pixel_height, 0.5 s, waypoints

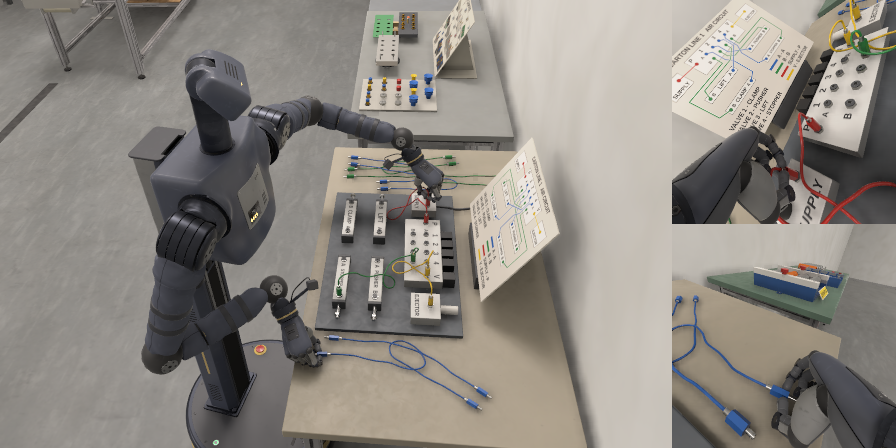R -93 1253 895, 47 88 4, 8 0 -100, 3, tips 18 33 106, 18 58 107, 6 44 71, -9 40 62, -21 40 56. L 255 1181 1446, 10 99 2, -74 6 67, 0, tips 18 -36 104, 20 -56 105, 6 -45 62, -10 -43 55, -22 -42 50. Base. Camera 1250, -3 66 75, 100 4 0

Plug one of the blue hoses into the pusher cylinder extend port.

R320350021500500500497t500503499i500497498m500500494r499501495l500501496 L428201062501500502500t501491498i501508498m500500501r500500500l501501501 B500500500
